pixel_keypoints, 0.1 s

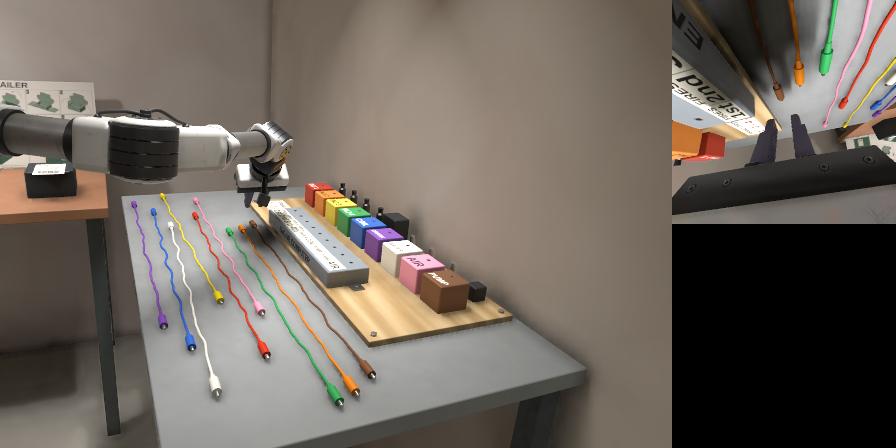R -195 -54 1252, -30 51 81, -92 7 -39, 21. Base. Camera 443, 6 -94 -33

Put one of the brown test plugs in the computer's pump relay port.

R427425502
